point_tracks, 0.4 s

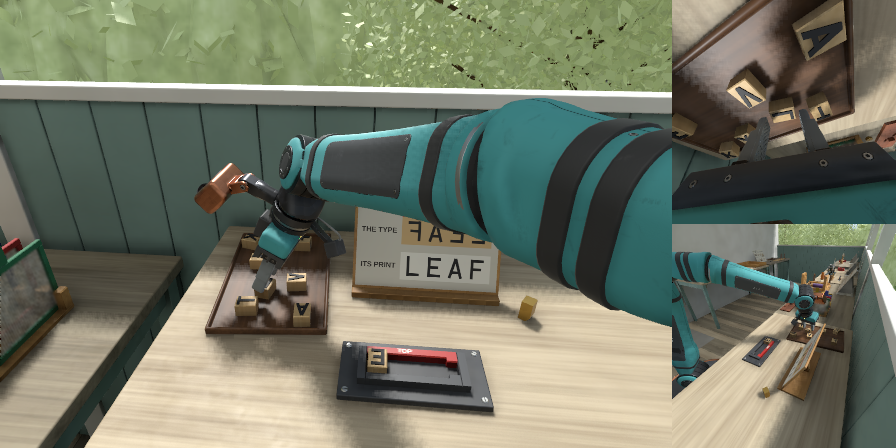R -119 88 742, -39 75 54, -27 46 -84, 42. Camera 475, 0 -88 -48
0: (288.9, 221.9, 0.677)
1: (272.3, 264.7, 0.768)
2: (257.5, 285.1, 0.716)

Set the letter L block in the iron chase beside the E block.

0: (287.8, 226.7, 0.682)
1: (271.3, 268.7, 0.772)
2: (256.6, 289.2, 0.720)
